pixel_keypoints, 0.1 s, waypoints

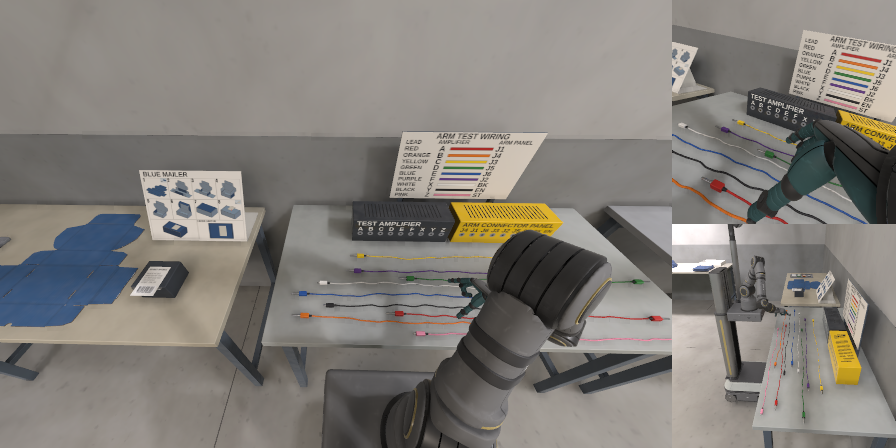R 329 201 647, -56 49 67, 6 -78 62, 61, tips 13 -11 103, 13 89 104, 5 37 62. Base. Camera 761, 0 -72 -70

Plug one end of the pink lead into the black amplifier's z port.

R664601476620645446611605452t500500500i501500500m500500501 B500500500
